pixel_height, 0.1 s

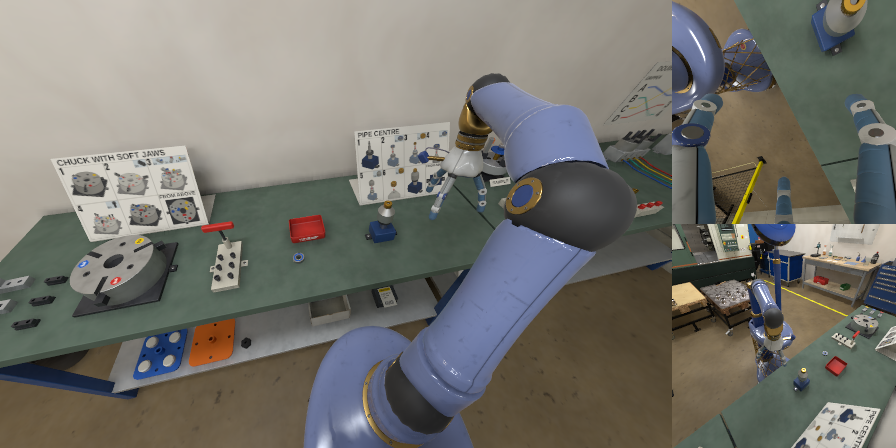R 298 401 450, -2 99 -17, 71 13 69, 142, tips 0 -82 147, 71 41 147, -71 41 147. Base. Head -5 47. Camera 667, 0 73 68, 100 0 0

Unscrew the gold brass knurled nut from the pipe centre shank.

R418192248509478498500t500500500i500500500m500500500 B500500500
